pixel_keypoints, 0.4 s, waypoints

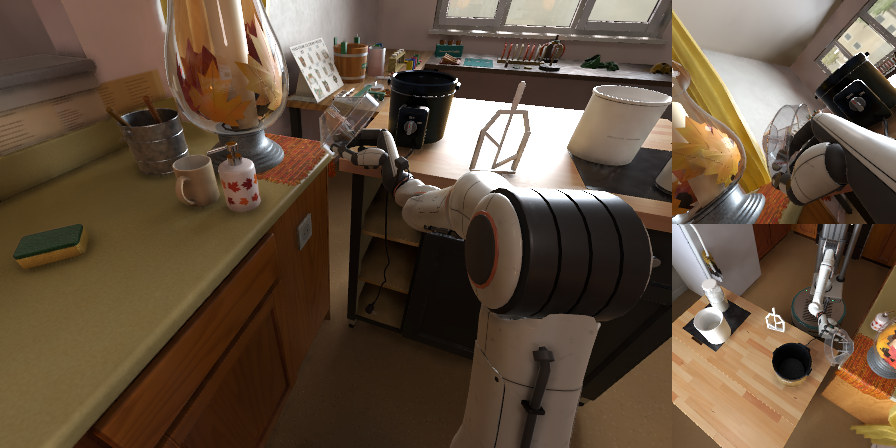R 9 -208 792, -90 -22 37, 38 -81 45, 0, tips 22 53 176, 32 75 178, 3 70 176, -14 60 79, -31 60 72. Base. Head 0 38. Camera 1314, 0 -79 -62

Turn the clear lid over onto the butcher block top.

R540410536497387502500380504t502538483i496480491m505484490r500500500l501500500 B500501499 E497501
